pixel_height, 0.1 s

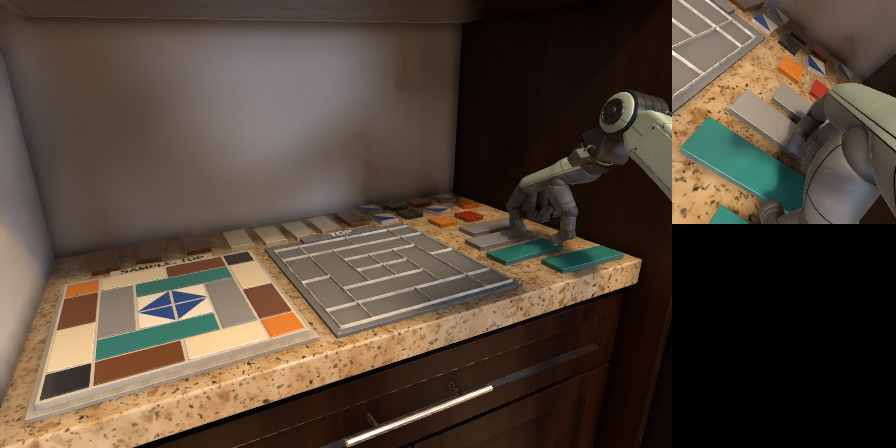R 375 308 796, -3 100 -2, -44 0 90, 37, tips 20 18 137, 20 95 138, 8 52 89, -13 49 79. Base. Camera 341, -1 32 95, 100 3 0

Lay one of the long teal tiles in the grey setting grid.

R533236031499500504501t499501500i500500500m500500500r500500499
